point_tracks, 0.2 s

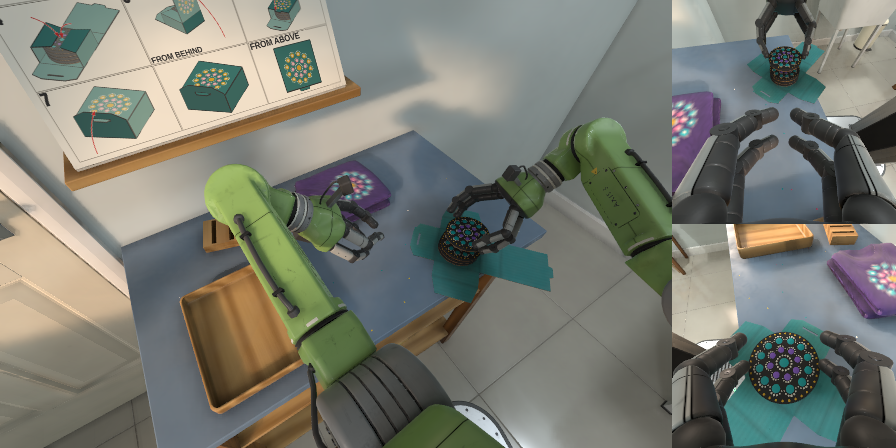R 280 7 654, -70 59 40, -27 -74 61, 81, tips 18 -49 146, 18 48 146, -18 50 146, -18 -50 146. L 59 22 574, 75 24 62, 27 74 -61, 12, tips 19 14 146, 18 -14 147, -18 -14 147, -18 14 146. Base. Camera 1399, -2 -63 -77
0: (521.1, 190.5, 0.606)
1: (481.1, 245.3, 0.623)
2: (455.3, 209.4, 0.685)
3: (0.018, -0.049, 0.146)
4: (0.018, 0.048, 0.146)
5: (-0.018, 0.050, 0.146)
6: (-0.018, -0.050, 0.146)
10: (316.1, 218.9, 0.499)
11: (370.0, 241.5, 0.564)
12: (364.2, 228.3, 0.584)
13: (0.019, 0.014, 0.146)
14: (0.018, -0.014, 0.147)
15: (-0.018, -0.014, 0.147)
16: (-0.018, 0.014, 0.146)
base: (0.000, 0.000, 0.000)

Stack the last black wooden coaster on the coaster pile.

0: (520.7, 190.5, 0.606)
1: (480.7, 245.4, 0.623)
2: (454.9, 209.4, 0.685)
4: (0.018, 0.049, 0.146)
5: (-0.018, 0.033, 0.146)
6: (-0.018, -0.033, 0.146)
10: (316.0, 218.9, 0.500)
11: (370.0, 241.6, 0.564)
12: (364.1, 228.1, 0.584)
13: (0.019, 0.014, 0.147)
16: (-0.018, 0.014, 0.147)
